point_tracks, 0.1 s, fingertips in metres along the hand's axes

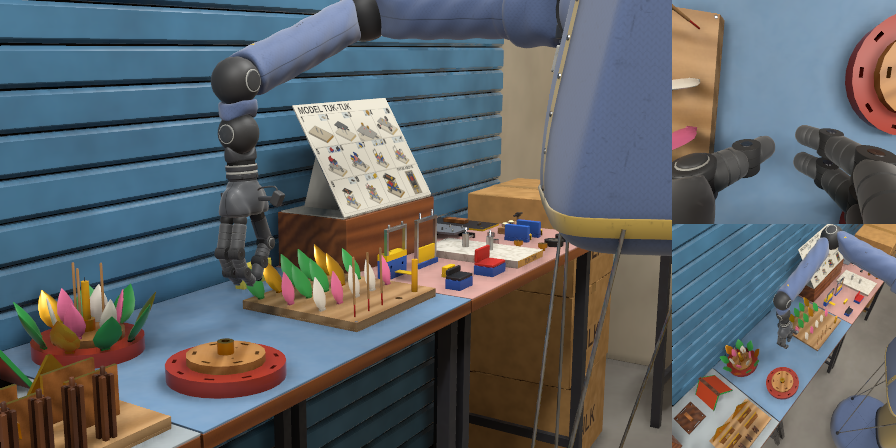R -163 92 1675, 7 99 14, -51 15 -85, 19, tips 0 -21 175, 15 21 177, -15 21 177. Base. Camera 503, -1 -98 -19
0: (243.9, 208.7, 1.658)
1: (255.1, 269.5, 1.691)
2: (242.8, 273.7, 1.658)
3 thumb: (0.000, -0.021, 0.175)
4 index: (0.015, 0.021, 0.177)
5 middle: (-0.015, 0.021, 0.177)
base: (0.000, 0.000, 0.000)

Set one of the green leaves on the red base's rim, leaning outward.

0: (250.1, 201.5, 1.724)
1: (264.2, 260.2, 1.753)
2: (247.2, 263.8, 1.728)
3 thumb: (0.000, -0.022, 0.177)
4 index: (0.015, 0.022, 0.178)
5 middle: (-0.015, 0.023, 0.178)
base: (0.000, 0.000, -0.001)
